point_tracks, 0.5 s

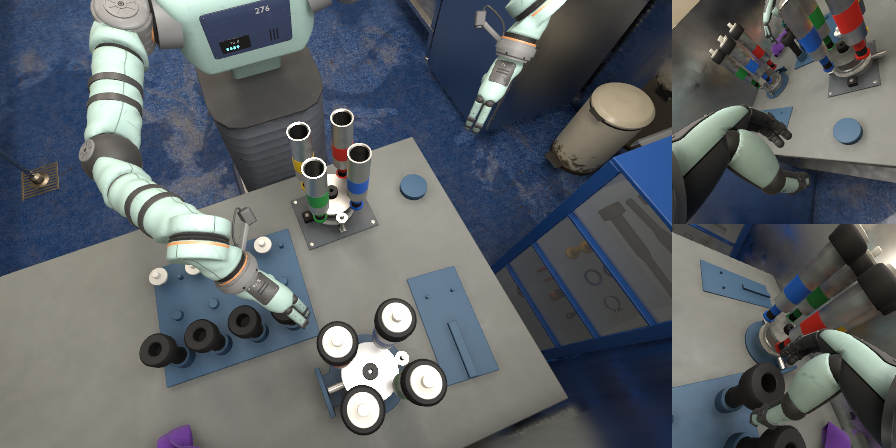R -89 136 627, 2 42 91, 82 51 -26, 69, tips 13 -2 104, 20 80 106, 5 80 105. L 277 -212 727, 2 42 91, 42 -82 38, 43, tips 13 -11 104, 20 -67 105, 5 -67 105. Base. Camera 1578, -2 -42 -91
0: (269.7, 284.4, 0.518)
1: (262.3, 289.0, 0.638)
2: (303.8, 318.8, 0.615)
3: (0.013, -0.002, 0.104)
4: (0.020, 0.080, 0.106)
5: (0.005, 0.080, 0.105)
10: (499.4, 65.7, 0.618)
11: (480.4, 103.8, 0.739)
12: (471.4, 126.9, 0.715)
13: (0.013, -0.011, 0.104)
14: (0.020, -0.067, 0.105)
15: (0.005, -0.067, 0.105)
base: (0.000, 0.000, 0.000)

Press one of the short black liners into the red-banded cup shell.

0: (272.5, 288.5, 0.540)
1: (268.4, 294.7, 0.658)
2: (301.3, 318.3, 0.639)
3: (0.013, 0.006, 0.105)
4: (0.020, 0.073, 0.105)
5: (0.005, 0.070, 0.105)
10: (499.4, 66.0, 0.618)
11: (480.4, 104.0, 0.739)
12: (471.4, 127.2, 0.715)
